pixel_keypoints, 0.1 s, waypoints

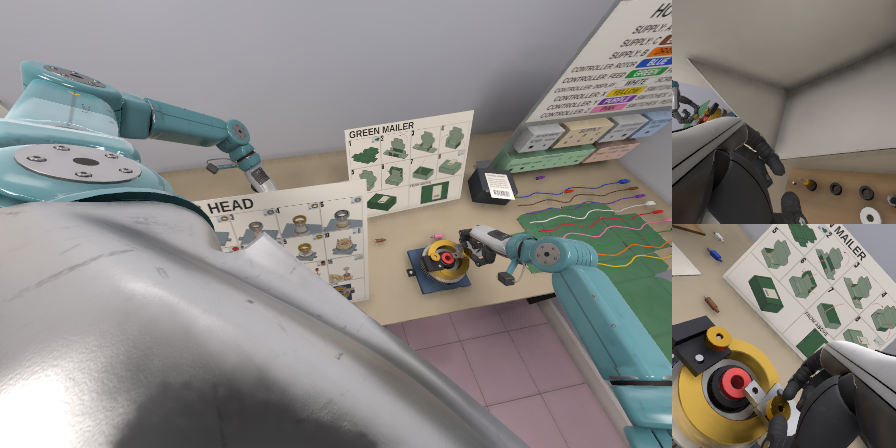R 367 80 625, 0 53 85, -30 -81 50, 9, tips 17 29 107, 18 64 107, 7 44 72. L -201 -54 701, 0 53 85, -75 -56 35, 11, tips 17 -28 107, 18 -66 107, 6 -44 74. Base. Head 39 58. Camera 674, 0 -53 -85

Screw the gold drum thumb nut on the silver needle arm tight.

R654509503632545506627537498t501505498i500496498m500500500 L424433500431468502440478498t500500500i500500500m500500499 B500500500
